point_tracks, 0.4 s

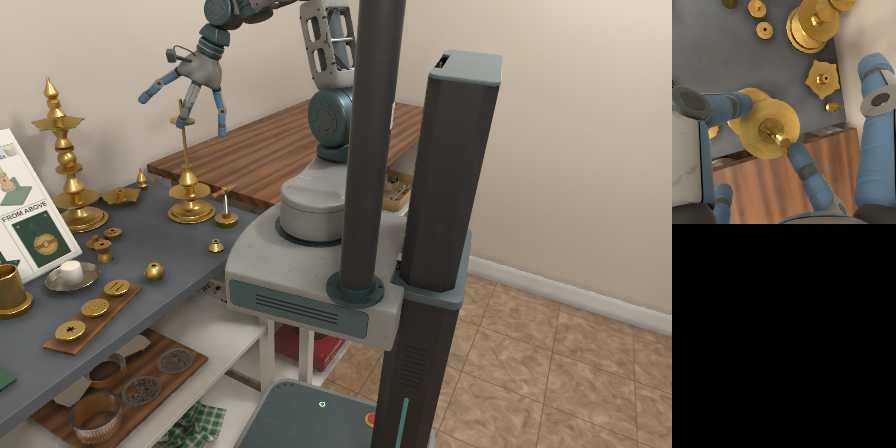R -372 -265 1154, -46 81 35, -15 -46 87, 50, tips 0 -52 157, 98 0 156, 0 17 157, -97 0 156. Base. Camera 579, 6 -87 -49
0: (201.0, 69.3, 1.112)
1: (181.3, 118.6, 1.123)
2: (185.0, 111.1, 1.185)
3: (0.000, -0.052, 0.157)
4: (0.098, 0.000, 0.156)
5: (0.000, 0.017, 0.157)
6: (-0.097, 0.000, 0.156)
base: (0.000, 0.000, 0.000)

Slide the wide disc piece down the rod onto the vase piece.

0: (208.1, 95.6, 1.145)
1: (184.2, 140.1, 1.157)
2: (187.1, 133.7, 1.206)
3: (0.000, -0.040, 0.155)
5: (0.000, 0.001, 0.148)
